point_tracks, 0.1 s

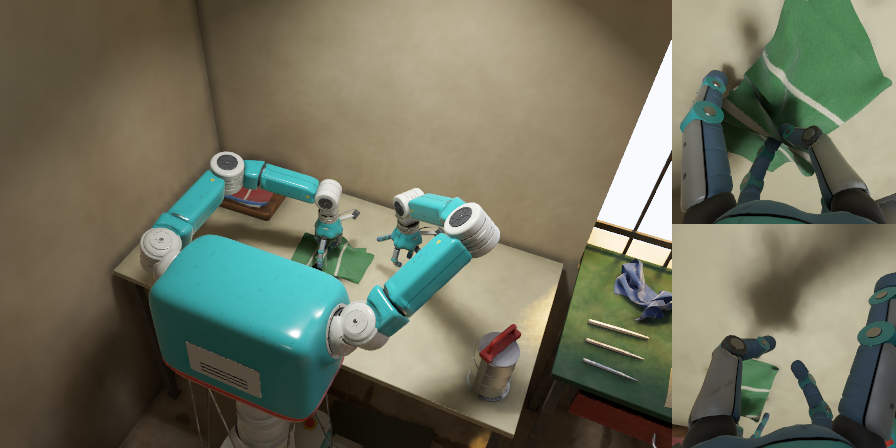R 194 100 1779, 0 71 70, -71 49 -50, 27, tips 0 -21 123, 97 0 108, 0 20 123, -96 0 109. L -21 71 1915, 0 71 70, 93 26 -26, 0, tips 0 2 122, 75 0 122, 0 -12 122, -75 0 122. Base. Camera 1460, 0 -71 -71
0: (406.6, 228.3, 1.695)
1: (408.8, 253.9, 1.791)
2: (397.8, 262.7, 1.767)
3: (0.000, -0.021, 0.123)
4: (0.097, 0.000, 0.108)
5: (0.000, 0.020, 0.123)
6: (-0.096, 0.000, 0.109)
10: (327.7, 218.2, 1.831)
11: (331.1, 247.3, 1.912)
12: (325.0, 245.6, 1.917)
13: (0.000, 0.002, 0.122)
14: (0.075, 0.000, 0.122)
15: (0.000, -0.012, 0.122)
16: (-0.075, 0.000, 0.122)
base: (0.000, 0.000, 0.000)

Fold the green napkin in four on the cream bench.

0: (406.5, 228.3, 1.695)
1: (408.8, 253.9, 1.791)
2: (397.7, 262.8, 1.767)
3: (0.000, -0.020, 0.123)
4: (0.096, 0.000, 0.108)
6: (-0.097, 0.000, 0.109)
10: (327.6, 217.8, 1.829)
11: (330.9, 246.8, 1.911)
12: (324.9, 245.0, 1.916)
13: (0.000, -0.019, 0.106)
14: (0.076, 0.000, 0.122)
15: (0.000, 0.018, 0.100)
